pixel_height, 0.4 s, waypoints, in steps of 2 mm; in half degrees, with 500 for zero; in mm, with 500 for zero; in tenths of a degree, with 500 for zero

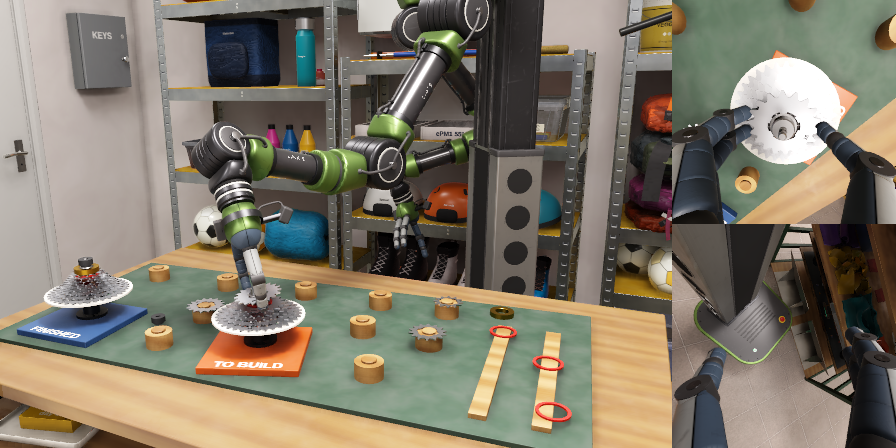R 218 508 1703, 8 82 -56, -58 -42 -70, 126, tips 0 -75 146, 12 74 147, -12 74 147. L -136 343 922, 14 99 10, 30 5 -95, 69, tips 0 44 145, 12 -43 147, -12 -43 147. Base. Camera 1352, 0 24 97, 100 2 0

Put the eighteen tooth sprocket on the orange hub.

R412247422500500500500i500500500m500500500 L256287506491501516485t500495501i500505500m500505500 B500500500
